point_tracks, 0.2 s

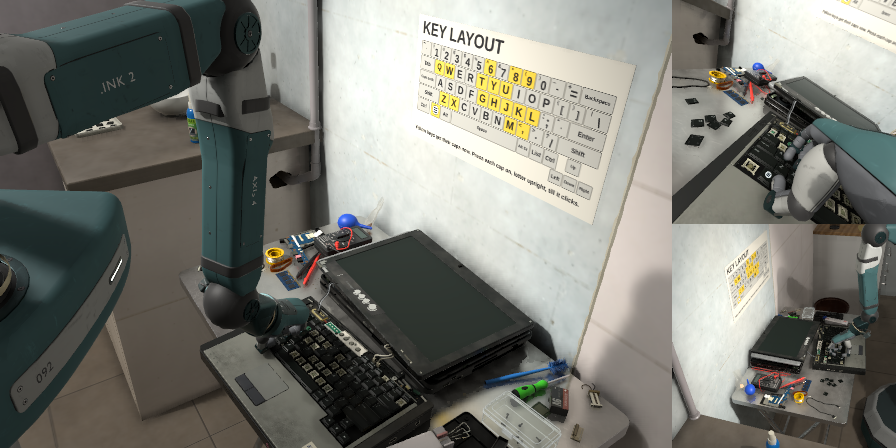R -95 206 962, -15 71 69, 78 -34 52, 15, tips 17 26 106, 17 67 108, 7 43 71. Base. Camera 695, 0 -86 -51
0: (287.1, 298.2, 0.880)
1: (272.4, 344.8, 0.953)
2: (289.0, 335.9, 0.971)
3: (0.017, 0.026, 0.106)
4: (0.017, 0.067, 0.108)
5: (0.007, 0.043, 0.071)
base: (0.000, 0.000, 0.000)

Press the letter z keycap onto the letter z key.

0: (287.2, 298.2, 0.880)
1: (272.4, 344.8, 0.953)
2: (289.0, 336.0, 0.971)
4: (0.017, 0.068, 0.108)
5: (0.007, 0.043, 0.074)
